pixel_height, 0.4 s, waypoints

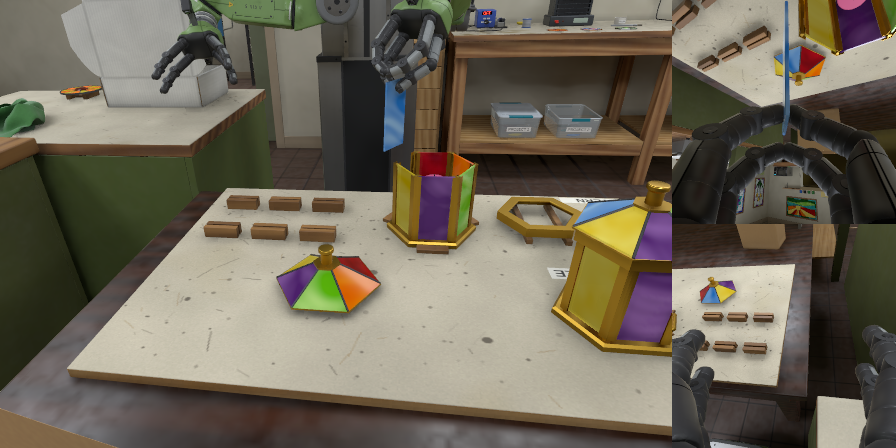R -294 155 941, 4 50 -86, -100 9 1, 126, tips 18 -74 147, 18 74 147, -18 74 147, -18 -74 147. L 83 129 708, -46 71 -54, 77 0 -64, 0, tips 18 7 145, 18 -6 144, -18 -4 143, -18 5 143. Base. Camera 395, -2 48 88, 100 4 0

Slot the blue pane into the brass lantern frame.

R195076241 L406082259500497500500t500480488i500527482m500527483r500473483 B500500500
